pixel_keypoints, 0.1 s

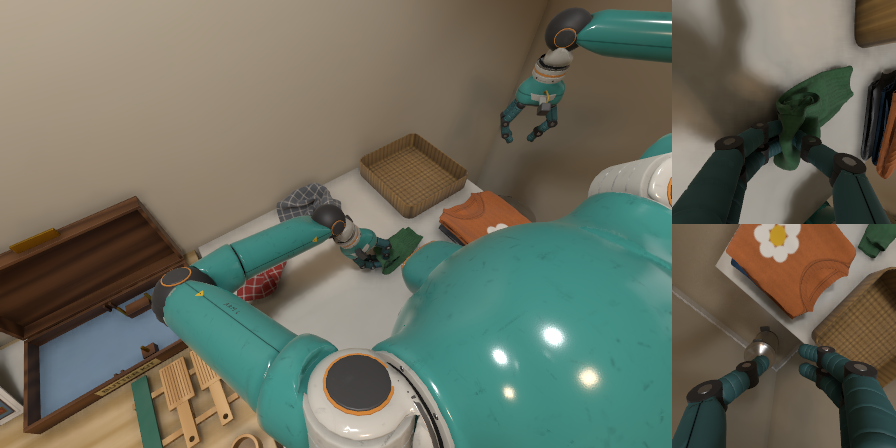R 452 -218 773, 9 60 79, -97 -13 21, 32, tips 0 -25 145, 12 24 147, -12 24 147. L 113 90 829, 55 41 73, 80 -52 -31, 6, tips 0 16 147, 12 -8 148, -12 -7 148. Base. Camera 1545, -8 -61 -79

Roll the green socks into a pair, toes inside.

R703297500692367501673365499t500500500i500500500m500500500 L519525500545547501539552498t500484494i500513495m500510495 B500500500
